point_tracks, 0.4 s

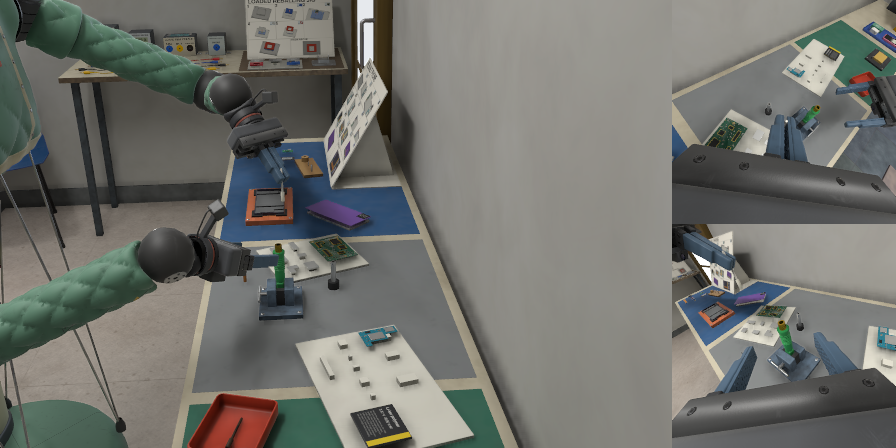R -150 54 1334, 57 2 82, 79 24 -56, 80. L -110 -97 1468, 52 82 -25, -75 29 -60, 3. Base. Camera 743, -2 -91 -42
0: (205.2, 253.7, 1.236)
1: (232.6, 245.7, 1.362)
2: (273.0, 260.2, 1.306)
10: (250.7, 127.6, 1.498)
11: (275.6, 176.1, 1.461)
12: (284.6, 173.3, 1.474)
base: (0.000, 0.000, 0.000)

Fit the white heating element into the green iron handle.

0: (204.9, 252.8, 1.236)
1: (232.3, 245.1, 1.363)
2: (272.7, 259.6, 1.307)
10: (248.6, 141.1, 1.411)
11: (271.1, 193.9, 1.371)
12: (280.2, 191.4, 1.381)
